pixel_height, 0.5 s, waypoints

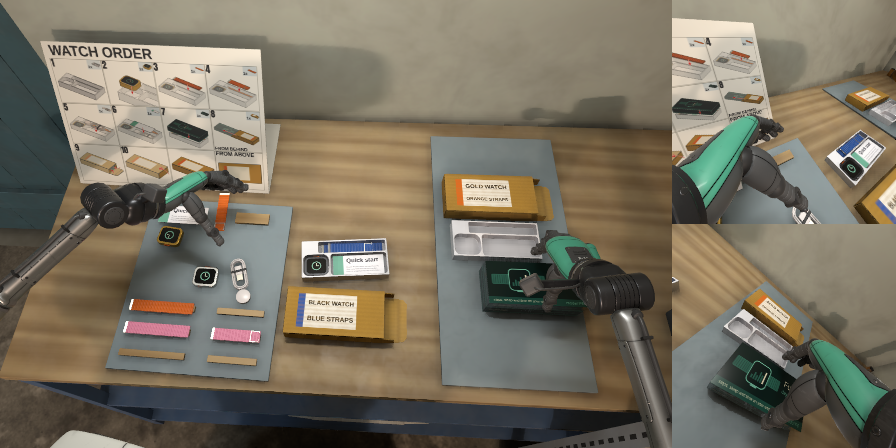R 348 808 323, 1 100 -1, 5 0 100, 92, tips 15 -7 124, 21 97 127, 4 101 125, -12 101 121, -28 101 104. L -213 791 447, 62 76 -17, -27 0 -96, 96, tips 15 12 123, 21 -106 124, 4 -106 126, -13 -105 122, -28 -103 103. Base. Camera 907, -2 88 47, 100 2 0

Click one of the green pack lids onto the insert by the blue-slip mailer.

R537279071499500500501t500500500i500503499m500500500r500500500l500500500 L229211116t500500499i500500500m500499500r500498500l500499499 B500500500
